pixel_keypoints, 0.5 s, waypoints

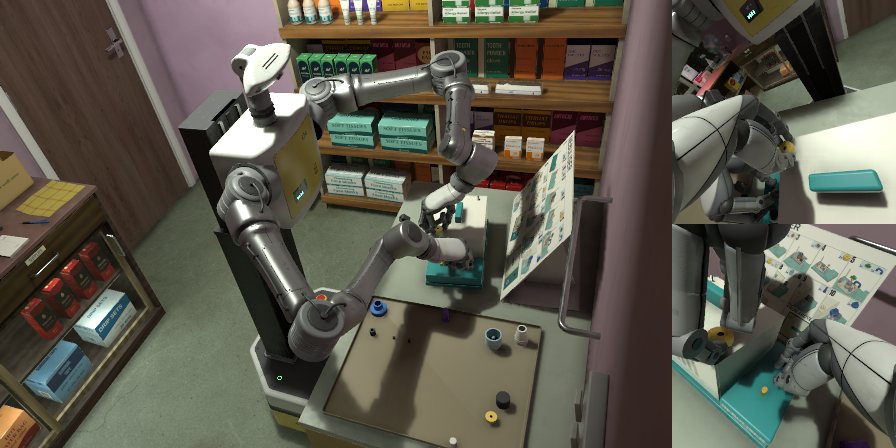R 324 107 1497, 26 51 82, 96 -19 -19, 5, tips 17 40 134, 25 61 135, 7 61 135, -11 44 72. L 285 6 1523, 17 75 64, 98 -19 -3, 18, tips 16 -35 134, 25 -68 135, 6 -69 135, -11 -44 65. Base. Camera 1168, -18 -74 -65

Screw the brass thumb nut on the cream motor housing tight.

R614532506610564506622562505t500500500i500500500m501514507r500500500 L599452499608504494592501505t500501500i500499500m500499500r500500500 B500500500
